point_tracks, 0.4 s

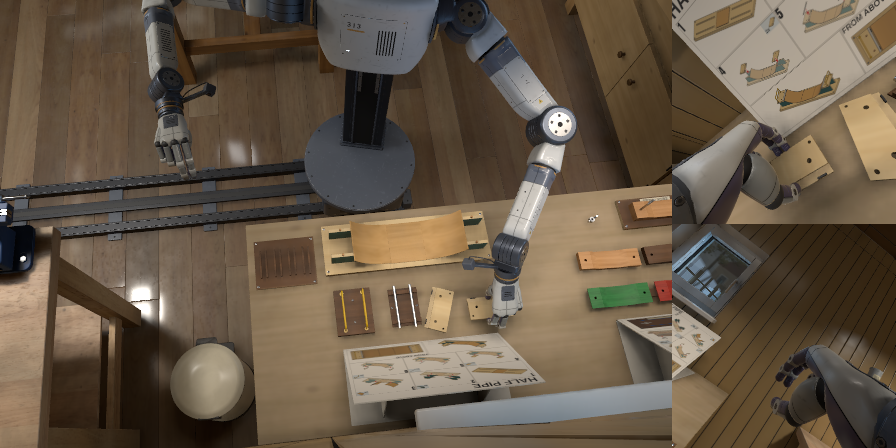R -342 -122 1319, 19 93 31, 15 29 -95, 22, tips 15 28 124, 24 65 125, 6 65 125, -10 40 66, -22 39 59. L 418 228 1519, -1 34 94, -10 -94 34, 47, tips 15 -15 124, 24 -77 125, 6 -77 125, -10 -43 57, -22 -42 52. Base. Camera 1528, 1 -35 -94
0: (174.7, 120.3, 1.281)
1: (189.6, 169.2, 1.338)
2: (188.0, 172.8, 1.299)
3: (0.015, 0.028, 0.124)
4: (0.024, 0.065, 0.125)
5: (0.006, 0.065, 0.125)
6: (-0.010, 0.040, 0.066)
7: (-0.022, 0.039, 0.059)
10: (502.9, 297.9, 1.406)
11: (487.6, 295.2, 1.531)
12: (492.4, 319.8, 1.508)
13: (0.015, -0.015, 0.124)
14: (0.024, -0.077, 0.125)
15: (0.006, -0.077, 0.125)
16: (-0.010, -0.043, 0.057)
17: (-0.022, -0.042, 0.052)
base: (0.000, 0.000, 0.000)

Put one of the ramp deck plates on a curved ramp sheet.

0: (174.6, 120.2, 1.281)
1: (189.6, 169.1, 1.339)
2: (187.9, 172.7, 1.299)
7: (-0.021, 0.039, 0.059)
10: (481.7, 286.9, 1.385)
11: (470.6, 286.8, 1.507)
12: (469.7, 306.0, 1.491)
13: (0.016, -0.030, 0.122)
14: (0.023, -0.069, 0.125)
15: (0.006, -0.070, 0.124)
16: (-0.011, -0.043, 0.056)
17: (-0.021, -0.042, 0.051)
